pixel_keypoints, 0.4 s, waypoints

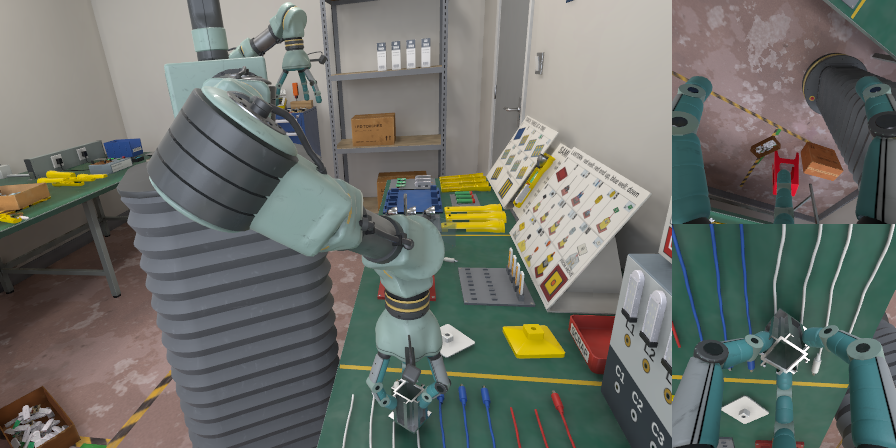R 109 253 609, 8 93 37, -80 -16 58, 39, tips 0 -21 146, 25 15 145, -28 17 146. L -117 -411 1338, 8 93 37, 75 18 -63, 142, tips 0 82 147, 71 -41 147, -71 -41 147. Base. Camera 532, -8 -93 -37

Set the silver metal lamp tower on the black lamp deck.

R596480521610595531581586508t500506498i495497499m509493497 L459254500482312500447313500 B500500500
